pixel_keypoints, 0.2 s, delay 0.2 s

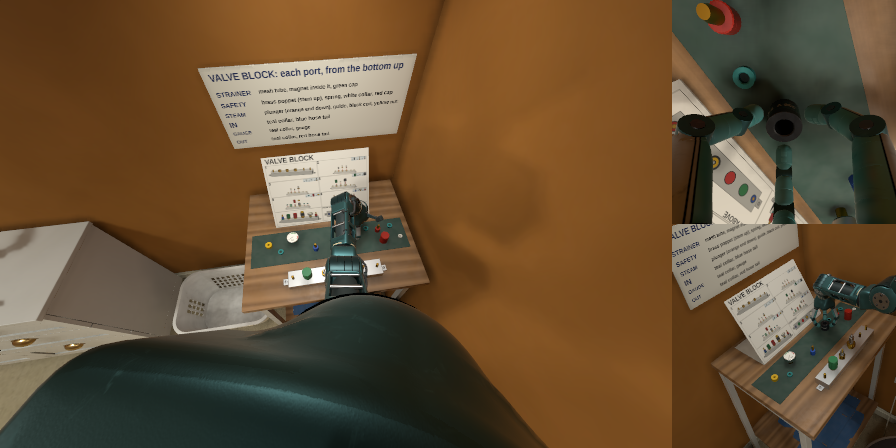R 75 22 942, 0 55 84, -75 55 -36, 48, tips 0 -32 152, 28 16 152, -28 16 152. Base. Head 20 57. Camera 844, 0 -54 -84

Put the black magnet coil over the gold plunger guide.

R519483506521503503512513509t500507500i493496500m507496500 B500500500
